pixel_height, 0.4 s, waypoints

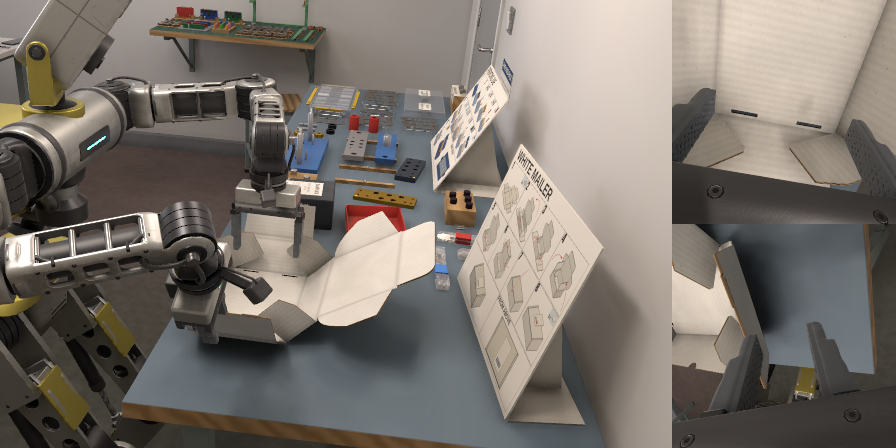R -135 547 814, 7 89 46, -12 46 -88, 37. L -90 591 1140, 0 100 -1, -99 0 15, 103. Base. Camera 677, 3 43 90, 100 -7 0

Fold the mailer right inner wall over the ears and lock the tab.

R213354076504500500500 L280221117500499500503
